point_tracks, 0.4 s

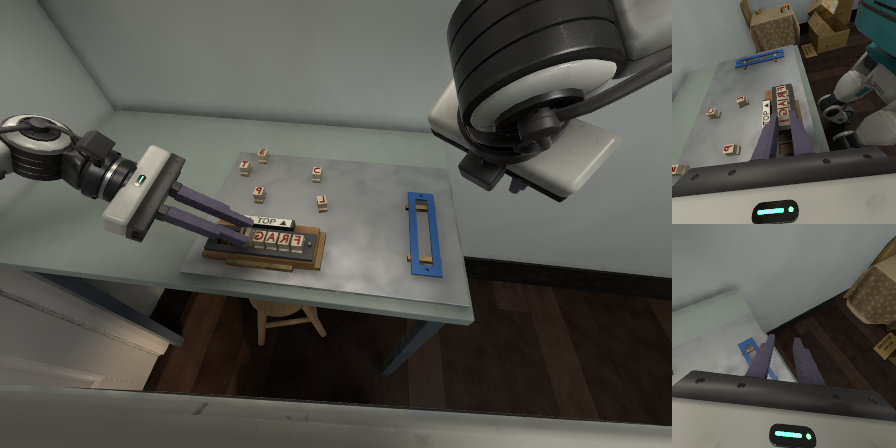R 218 -66 357, 49 7 87, 68 59 -43, 35. L -156 11 451, 79 40 46, -12 84 -53, 21. Base. Camera 444, 0 -59 -80
0: (505.9, 143.2, 0.253)
1: (482.0, 162.7, 0.369)
2: (521.4, 183.9, 0.346)
10: (162.4, 197.8, 0.396)
11: (237.0, 240.7, 0.440)
12: (244.4, 219.7, 0.462)
base: (0.000, 0.000, 0.000)

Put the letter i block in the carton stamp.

0: (505.4, 143.2, 0.254)
1: (481.7, 162.7, 0.370)
2: (521.0, 183.9, 0.346)
10: (168.4, 194.6, 0.397)
11: (240.5, 236.4, 0.451)
12: (244.4, 226.6, 0.463)
